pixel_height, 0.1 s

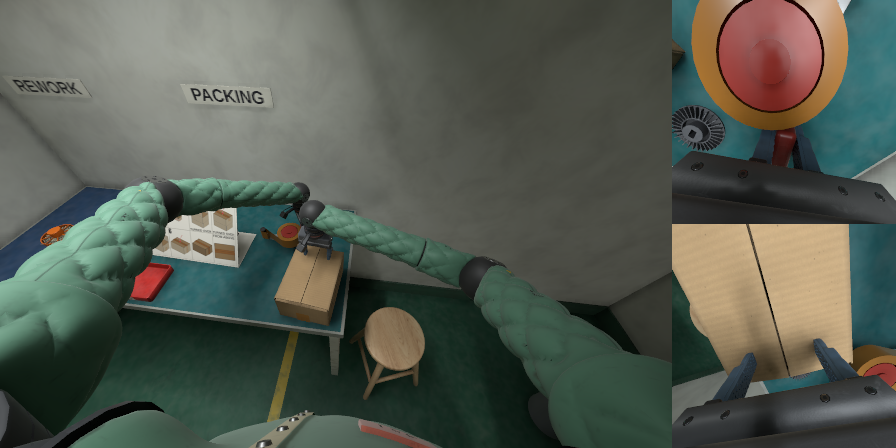R -70 736 546, 0 100 0, -97 0 24, 80. L -148 834 769, 1 100 0, -39 0 92, 22. Base. Head 5 46. Camera 877, 0 72 69, 100 0 0

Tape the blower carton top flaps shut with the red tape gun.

R316254137500500500501 L303222077499500501478 B500500500
